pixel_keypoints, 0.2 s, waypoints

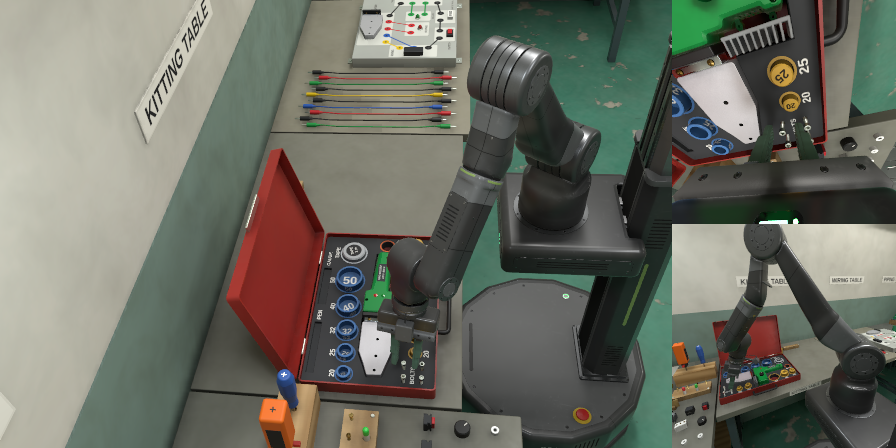R 137 266 1311, -1 87 48, 95 16 -27, 30. Base. Camera 1191, -9 -69 -72

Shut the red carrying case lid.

R572625499 B500500500
